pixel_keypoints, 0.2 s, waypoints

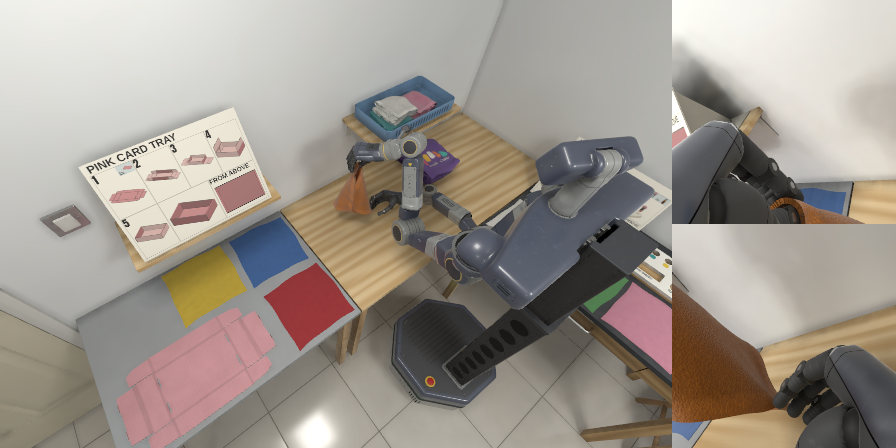R 171 -64 1451, -72 68 -14, -67 -64 37, 36, tips 15 21 124, 21 72 125, 4 72 125, -13 72 122, -28 75 109. L 67 -207 1183, -35 46 82, 88 46 12, 0, tips 14 -38 125, 21 -51 126, 4 -50 126, -13 -47 122, -27 -49 110. Base. Camera 1225, 2 -58 -81

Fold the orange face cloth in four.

R561451493543480494536470492t500499500i500500500m500500501r500500500l500500500 L531375502518409505514406504t503479492i498512495m500505497r500500500l500500500 B500500500
